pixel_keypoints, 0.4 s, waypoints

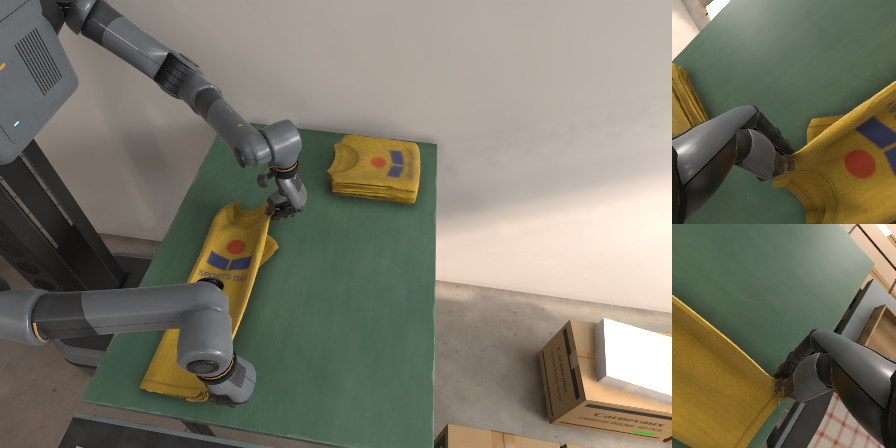R -218 290 794, -60 43 67, 79 47 40, 0, tips 15 38 124, 24 50 125, 6 50 126, -13 48 121. L -151 -26 1049, -61 44 66, -78 -47 -41, 0, tips 16 -36 124, 24 -51 125, 6 -52 125, -13 -48 121. Base. Camera 858, 2 -63 -78

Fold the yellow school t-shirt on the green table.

R414713502379731501389736502t508541476i498474486m500484491r499501500 L467447502435481502442487502t507458476i498528485m500514493r500501500
